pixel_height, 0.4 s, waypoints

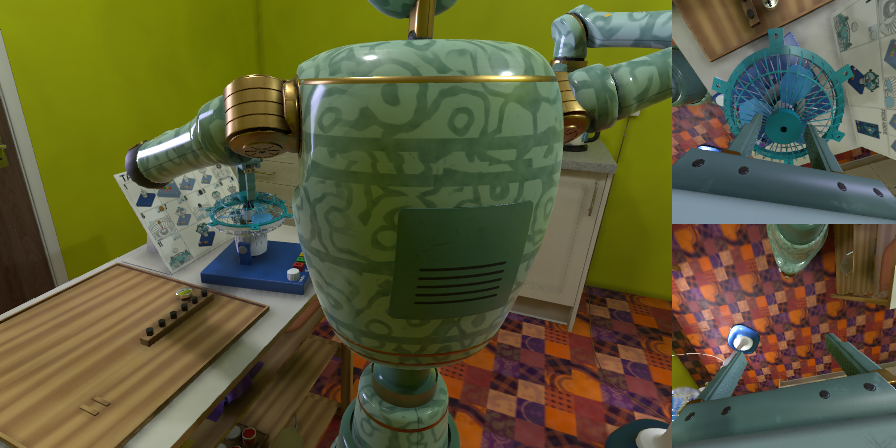R 484 172 943, 0 100 0, -91 -1 41, 110. L -232 347 1054, 1 100 0, -49 0 87, 58. Base. Camera 573, 0 38 92, 100 0 0

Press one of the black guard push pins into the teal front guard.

R553132402500499501500 L236180266500487500471 B500500500
